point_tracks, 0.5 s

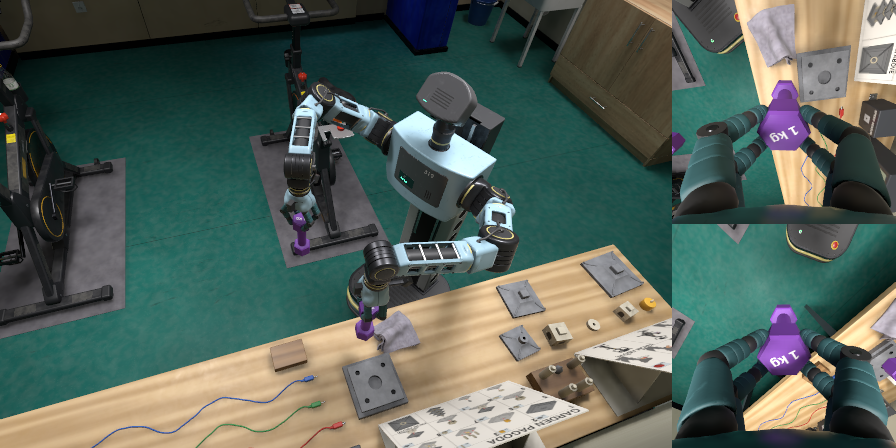R -105 -10 1192, -4 62 78, 86 42 -29, 30, tips 19 -23 130, 19 23 131, -19 23 131, -19 -22 130. L 86 214 1023, -5 62 79, 16 78 -60, 30, tips 19 23 130, 19 -23 131, -19 -23 131, -19 22 131. Base. Camera 1206, 4 -62 -78
0: (298.6, 192.2, 1.098)
1: (293.1, 216.1, 1.199)
2: (306.9, 223.0, 1.184)
3: (0.019, -0.023, 0.130)
4: (0.019, 0.023, 0.131)
5: (-0.019, 0.023, 0.131)
6: (-0.019, -0.022, 0.130)
10: (374.0, 283.0, 0.929)
11: (370.4, 315.1, 1.008)
12: (366.2, 297.5, 1.038)
13: (0.019, 0.023, 0.130)
14: (0.019, -0.023, 0.131)
15: (-0.019, -0.023, 0.131)
16: (-0.019, 0.022, 0.131)
base: (0.000, 0.000, 0.000)

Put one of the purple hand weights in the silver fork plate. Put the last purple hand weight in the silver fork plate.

0: (298.9, 190.8, 1.096)
1: (295.3, 215.9, 1.195)
2: (305.1, 220.8, 1.185)
3: (0.018, -0.003, 0.123)
4: (0.021, -0.011, 0.114)
5: (-0.017, -0.010, 0.114)
6: (-0.017, 0.010, 0.114)
10: (374.6, 281.4, 0.927)
11: (370.2, 311.1, 1.010)
12: (367.2, 298.8, 1.032)
13: (0.018, 0.002, 0.122)
14: (0.020, 0.011, 0.113)
15: (-0.018, 0.010, 0.114)
16: (-0.018, -0.010, 0.115)
base: (0.009, 0.001, -0.297)
